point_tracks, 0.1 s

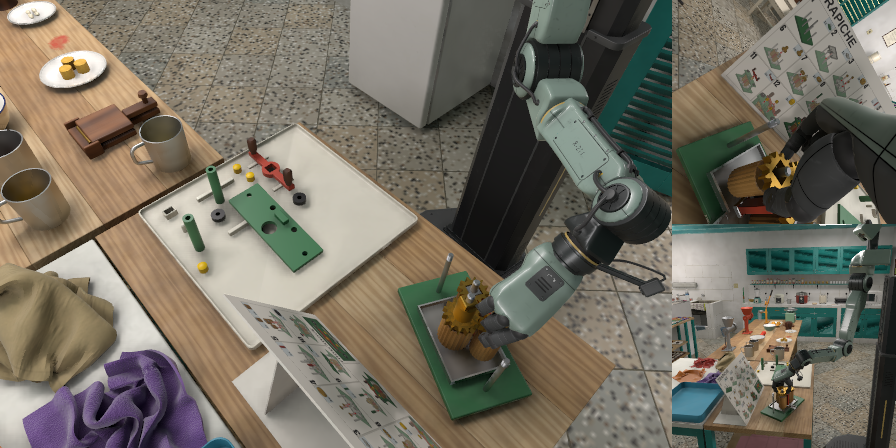R 260 163 747, -17 44 88, -75 52 -40, 26, tips 20 25 148, 20 86 150, 8 54 76, -13 51 67. Base. Camera 823, 0 -61 -79
0: (538.2, 302.6, 0.642)
1: (505.7, 315.8, 0.757)
2: (488.2, 333.0, 0.738)
3: (0.020, 0.025, 0.148)
4: (0.020, 0.086, 0.150)
5: (0.008, 0.054, 0.076)
6: (-0.013, 0.051, 0.067)
base: (0.000, 0.000, 0.000)

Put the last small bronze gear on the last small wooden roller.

0: (537.3, 304.0, 0.645)
1: (502.2, 319.8, 0.757)
2: (490.5, 331.3, 0.744)
3: (0.020, 0.039, 0.146)
4: (0.022, 0.072, 0.147)
